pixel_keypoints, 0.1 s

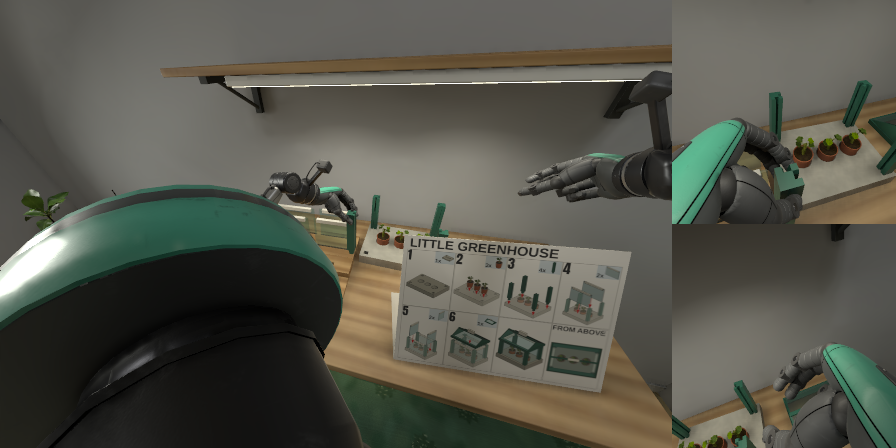R 384 -73 439, -45 21 87, 77 -40 49, 35, tips 15 22 124, 24 72 125, 6 72 125, -10 40 66, -21 39 59. L 44 -20 654, 62 73 29, -31 57 -76, 20, tips 15 -30 124, 24 -64 125, 6 -64 125, -10 -42 56, -22 -41 51. Base. Head 60 35. Camera 586, -4 -80 -60

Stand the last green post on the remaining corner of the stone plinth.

R790400500688450497698435503t500500500i500500500m500500500r500500500l500500499 L502439533525488540528482522t501488497i499506498m499505498r499498499l500499500 B500500500 E500500
